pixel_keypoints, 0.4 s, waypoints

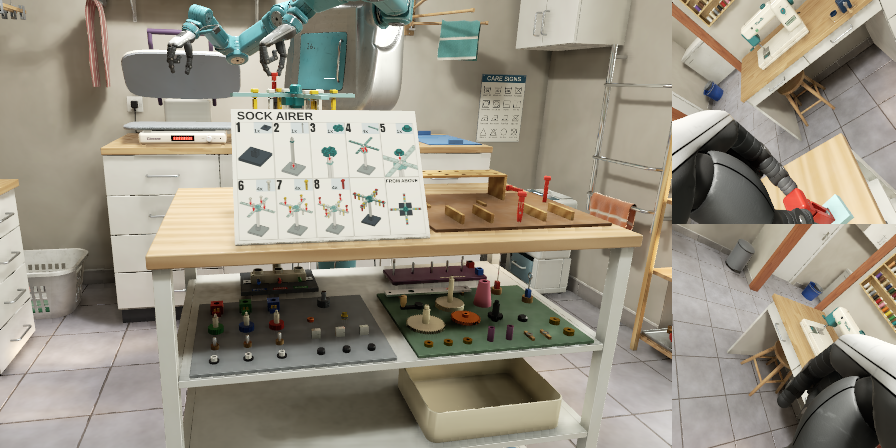R -546 -540 1783, -5 97 23, -59 15 -79, 27, tips 15 18 124, 15 76 125, 6 44 75. L -191 -465 1554, 2 97 25, 89 -13 44, 7, tips 16 -31 124, 16 -61 125, 6 -45 62. Base. Camera 1208, 2 -96 -27

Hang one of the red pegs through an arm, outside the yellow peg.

R344215500349270498340268502t500500500m500500500 L435230507440292506435292508t501490497i501509497m500500500 B500500500
